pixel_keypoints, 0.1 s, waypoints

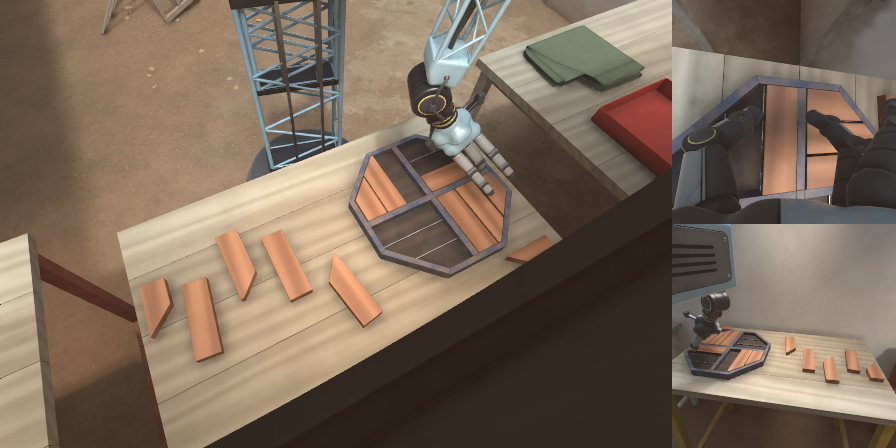R 342 -178 915, 56 34 76, 43 66 -61, 60, tips 0 -43 175, 30 124 157, 0 40 178, -30 124 158. Base. Camera 1586, 1 -48 -88

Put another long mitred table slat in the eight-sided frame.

R567372451582401452593436442t500498500m500503500r500500500 B500500499
